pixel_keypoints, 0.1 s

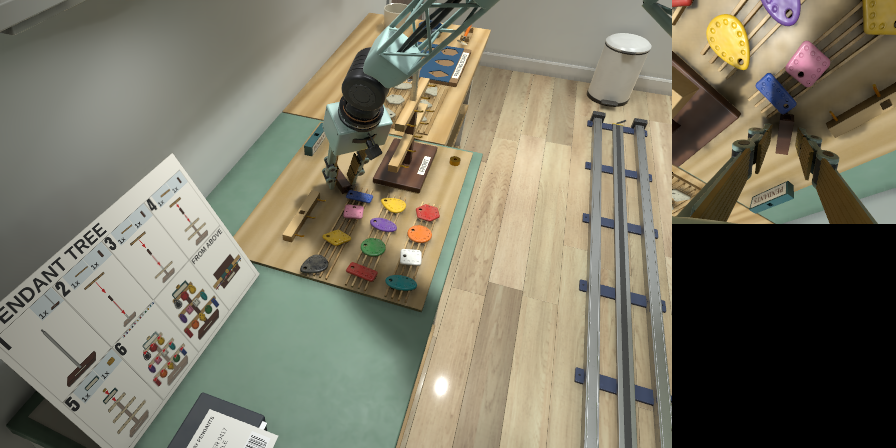R 14 -115 1251, -14 45 88, -93 25 -27, 43. Base. Camera 1656, 0 -73 -68

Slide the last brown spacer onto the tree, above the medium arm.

R513385500512425497498430503 B500500500
